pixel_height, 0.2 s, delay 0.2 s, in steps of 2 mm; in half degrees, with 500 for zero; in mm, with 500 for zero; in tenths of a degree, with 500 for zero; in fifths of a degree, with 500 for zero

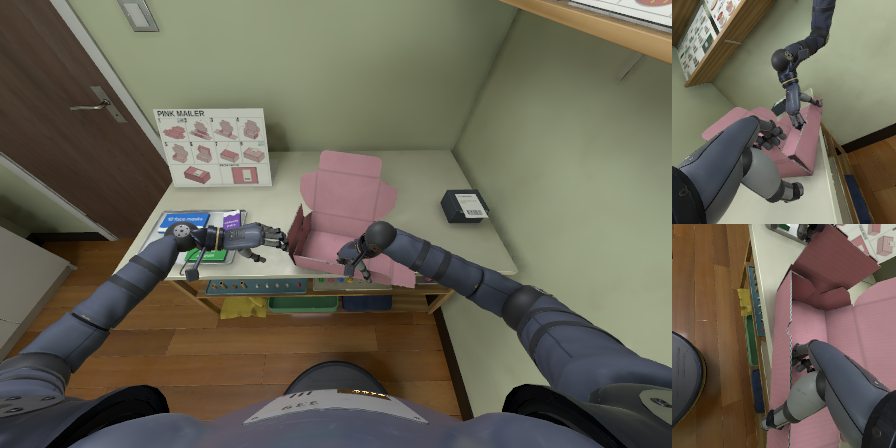R 59 639 313, 21 96 -18, -73 28 63, 87, tips 15 -6 125, 20 97 125, 4 96 125, -12 91 122, -27 91 108. L -180 559 330, 47 88 10, -86 48 -19, 69, tips 15 -5 124, 21 -91 126, 5 -88 125, -13 -87 121, -28 -89 109. Base. Head 0 52. Camera 1449, 0 79 62, 100 0 0

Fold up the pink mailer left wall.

R354271404498499499509t500494499i501508500m500510501r500516500l499513494 L285251439504507481453t501477496i500516499m499509499r500503500l500504500 B500500500 E500500
